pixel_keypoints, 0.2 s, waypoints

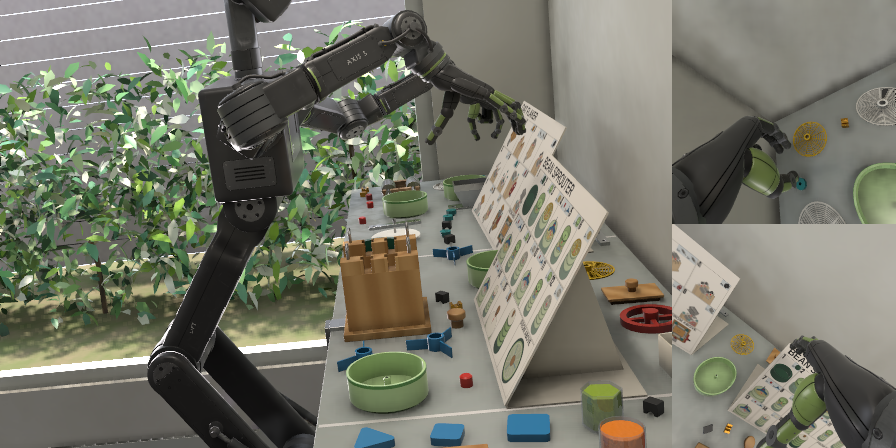R 241 -149 1524, 13 96 26, 99 -13 -3, 96, tips 15 -29 113, 21 122 113, 4 123 114, -13 124 110, -29 120 89. L 419 -249 2443, 11 96 25, -98 16 -14, 34, tips 15 -22 124, 24 -71 125, 6 -71 125, -10 -40 66, -21 -39 60. Base. Camera 583, -13 -96 -26

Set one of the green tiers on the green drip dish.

R609308453582422453649409455t500500501i500500500m500501499r500501500l500500500 L672325500665391500685386501t500499500i500499500m500500500r500499501l500500501 B500500500
